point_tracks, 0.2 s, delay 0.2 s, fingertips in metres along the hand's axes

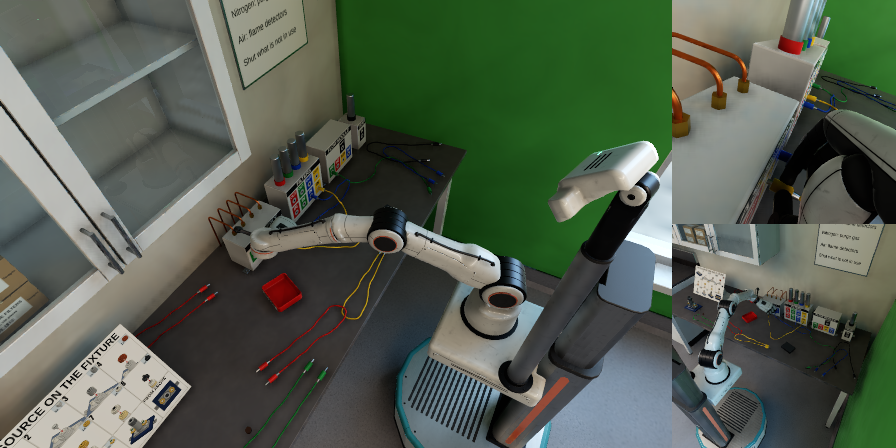R -227 67 1543, -18 45 87, 47 -74 48, 0, tips 24 52 154, 26 79 155, 9 64 89, -14 61 79, -31 60 72. Base. Camera 2049, -7 -67 -73
0: (278.2, 226.6, 1.438)
1: (275.1, 242.3, 1.538)
2: (277.9, 238.4, 1.548)
3 thumb: (0.024, 0.052, 0.154)
4 index: (0.026, 0.079, 0.155)
5 middle: (0.009, 0.064, 0.089)
6 ring: (-0.014, 0.061, 0.079)
7 little: (-0.031, 0.060, 0.072)
base: (0.000, 0.000, 0.000)

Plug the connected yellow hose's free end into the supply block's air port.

0: (276.7, 225.4, 1.440)
1: (273.8, 241.5, 1.540)
2: (276.5, 237.6, 1.549)
3 thumb: (0.030, 0.083, 0.135)
4 index: (0.033, 0.050, 0.135)
5 middle: (0.009, 0.064, 0.088)
